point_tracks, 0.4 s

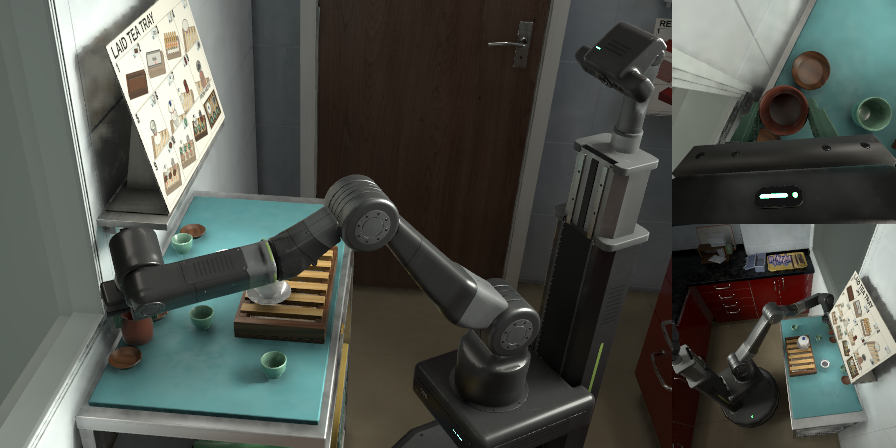R -366 168 1357, -23 53 82, 90 -21 39, 55. Base. Camera 927, 2 -85 -52
0: (135.2, 284.8, 1.259)
1: (113.9, 320.6, 1.342)
2: (155.0, 309.8, 1.371)
base: (0.000, 0.000, 0.000)

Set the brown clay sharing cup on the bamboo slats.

0: (144.7, 275.0, 1.247)
1: (126.3, 310.4, 1.334)
2: (162.1, 301.2, 1.358)
